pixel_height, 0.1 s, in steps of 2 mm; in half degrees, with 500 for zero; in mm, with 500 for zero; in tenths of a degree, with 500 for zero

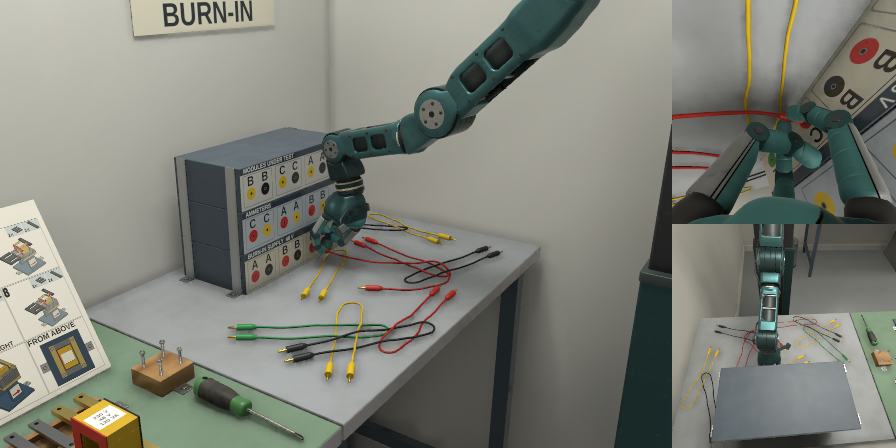R -23 554 1391, -37 89 25, -74 -45 51, 19, tips 0 29 106, 10 6 150, -10 6 150. Base. Camera 1441, 0 34 94, 100 1 0

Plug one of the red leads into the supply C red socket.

R324247444500500500501t500500499i479488484m521488484 B500500500
